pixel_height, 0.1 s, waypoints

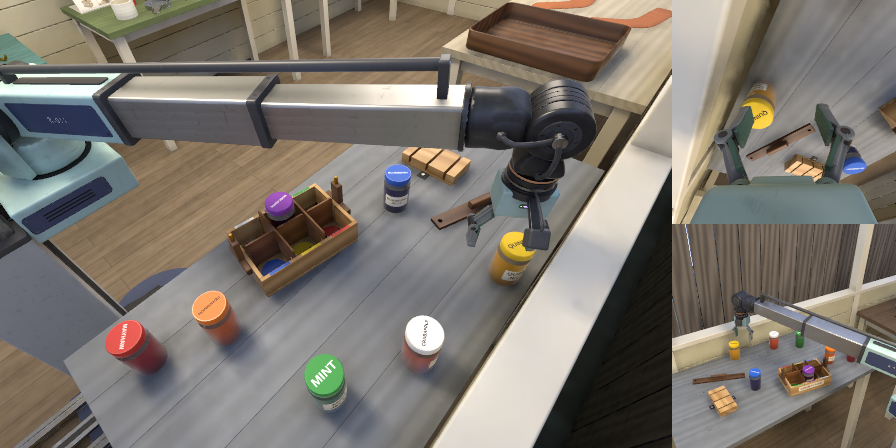R 242 482 363, 0 100 0, -99 0 14, 78. Base. Camera 621, -4 76 65, 100 6 0

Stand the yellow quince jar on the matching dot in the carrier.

R519235126500500500500 B500500500
